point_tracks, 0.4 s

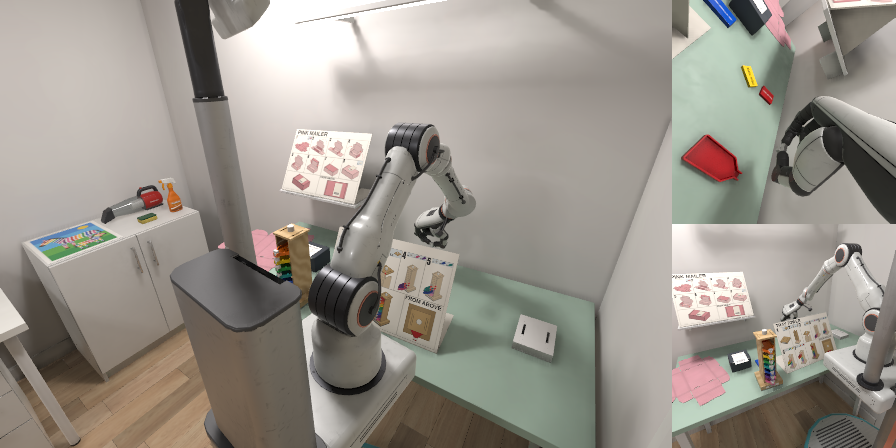R 389 82 1273, 35 71 62, -66 -28 70, 4, tips 25 49 154, 26 83 157, 9 65 89, -15 61 79, -31 60 72. Base. Camera 1561, -5 -91 -42
0: (427.0, 222.3, 1.199)
1: (434.8, 244.5, 1.265)
2: (429.6, 242.5, 1.282)
3: (0.025, 0.049, 0.154)
4: (0.026, 0.083, 0.157)
5: (0.009, 0.065, 0.089)
6: (-0.015, 0.061, 0.079)
7: (-0.031, 0.060, 0.072)
base: (0.000, 0.000, 0.000)

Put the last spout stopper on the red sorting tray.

0: (427.4, 222.4, 1.199)
1: (434.7, 244.4, 1.266)
2: (430.3, 242.7, 1.280)
3: (0.025, 0.055, 0.152)
4: (0.027, 0.077, 0.154)
6: (-0.015, 0.062, 0.079)
base: (0.007, -0.063, 0.000)
